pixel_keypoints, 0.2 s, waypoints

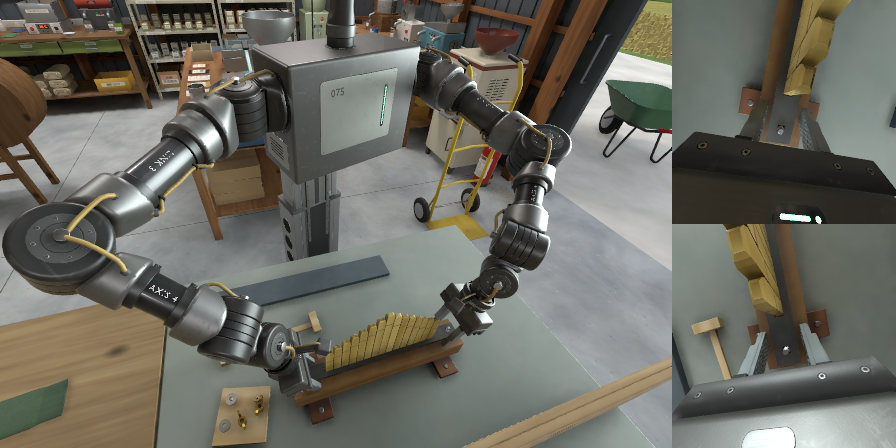R -53 327 661, 35 60 72, 31 65 -69, 44. L 256 263 739, -39 75 53, -31 -65 69, 44. Base. Camera 769, 3 -74 -67

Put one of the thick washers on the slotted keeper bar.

R447694480470698480477736487 L647592472606624474622659472 B500500500
